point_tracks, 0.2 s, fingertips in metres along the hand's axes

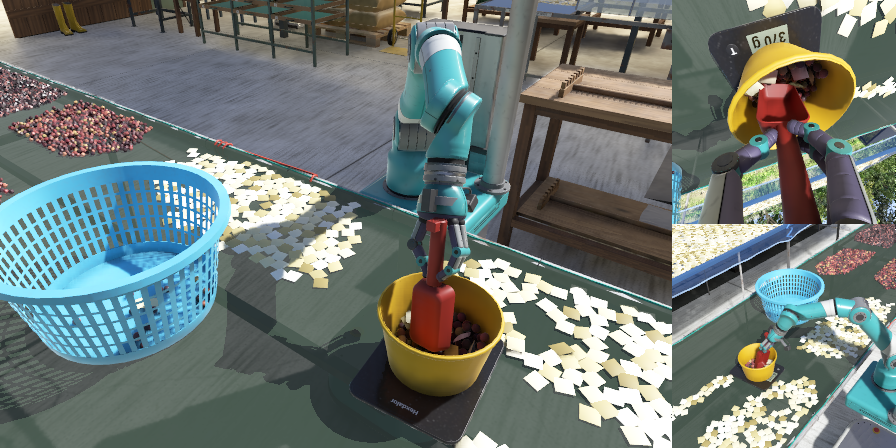R 144 68 715, -8 99 7, 74 11 -67, 11, tips 0 -12 121, 10 10 122, -10 16 122. Camera 608, -2 -83 -55
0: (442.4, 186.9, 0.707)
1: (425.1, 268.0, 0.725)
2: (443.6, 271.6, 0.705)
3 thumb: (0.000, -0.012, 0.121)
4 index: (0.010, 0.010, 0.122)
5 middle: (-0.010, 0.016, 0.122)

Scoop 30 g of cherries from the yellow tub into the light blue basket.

0: (467.1, 185.9, 0.708)
1: (442.2, 264.4, 0.729)
2: (452.1, 268.3, 0.713)
3 thumb: (0.000, 0.010, 0.109)
4 index: (0.010, 0.000, 0.118)
5 middle: (-0.010, -0.011, 0.108)
